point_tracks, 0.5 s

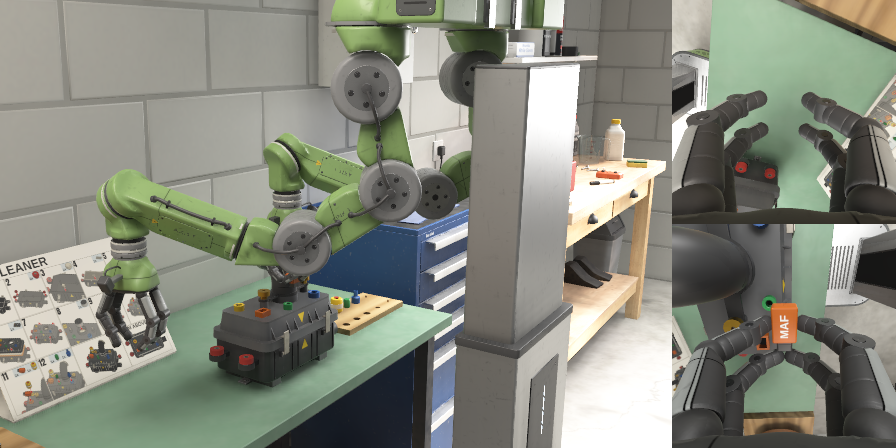R -98 108 1603, 1 97 24, 82 13 -56, 19, tips 19 -17 146, 18 18 146, -18 8 143, -18 -8 143. L -353 199 1347, 0 97 23, -96 -7 28, 32, tips 18 24 146, 18 -24 147, -18 -24 147, -18 24 147. Base. Camera 1480, 1 -97 -23
0: (286.7, 219.0, 1.574)
1: (280.6, 273.3, 1.614)
2: (295.3, 276.6, 1.592)
3: (0.019, -0.017, 0.146)
4: (0.018, 0.018, 0.146)
5: (-0.018, 0.008, 0.143)
6: (-0.018, -0.008, 0.143)
10: (129.4, 271.1, 1.319)
11: (120.3, 335.2, 1.354)
12: (146.7, 338.4, 1.339)
13: (0.018, 0.024, 0.146)
14: (0.018, -0.024, 0.147)
15: (-0.018, -0.024, 0.147)
16: (-0.018, 0.024, 0.147)
base: (0.000, 0.000, 0.000)

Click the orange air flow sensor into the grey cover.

0: (253.5, 236.7, 1.554)
1: (250.3, 292.1, 1.588)
2: (259.5, 294.3, 1.574)
3: (0.018, -0.015, 0.146)
4: (0.019, 0.015, 0.146)
5: (-0.018, 0.014, 0.145)
6: (-0.018, -0.015, 0.146)
10: (129.0, 271.5, 1.319)
11: (120.0, 335.6, 1.354)
12: (146.3, 338.8, 1.339)
15: (-0.018, -0.025, 0.147)
16: (-0.018, 0.025, 0.146)
